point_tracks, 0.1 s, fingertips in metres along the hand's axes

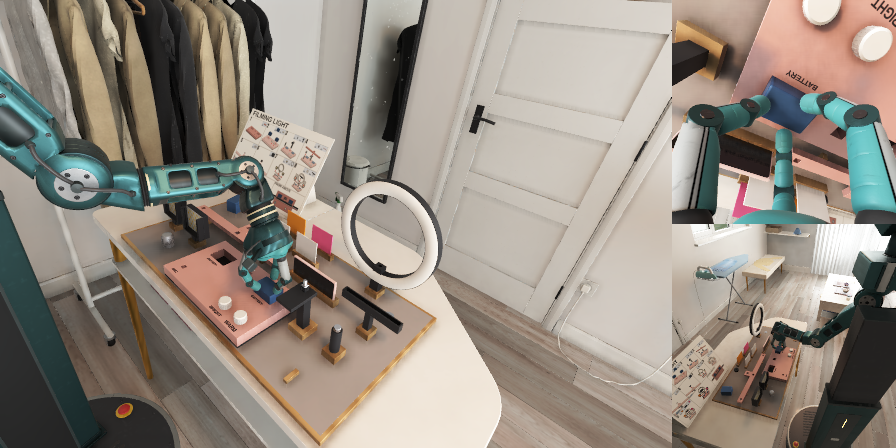R -147 128 770, -8 84 54, -74 -41 53, 36, tips 0 -24 153, 23 14 153, -23 14 153. Base. Camera 595, 11 -85 -51
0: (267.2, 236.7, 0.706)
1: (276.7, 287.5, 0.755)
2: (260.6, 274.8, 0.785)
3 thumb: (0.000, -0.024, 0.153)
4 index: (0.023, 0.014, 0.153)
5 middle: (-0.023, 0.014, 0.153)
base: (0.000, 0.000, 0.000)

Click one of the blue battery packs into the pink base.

0: (267.8, 235.9, 0.708)
1: (273.8, 285.4, 0.760)
2: (262.3, 276.4, 0.781)
3 thumb: (0.000, -0.023, 0.152)
4 index: (0.020, 0.012, 0.152)
5 middle: (-0.021, 0.013, 0.152)
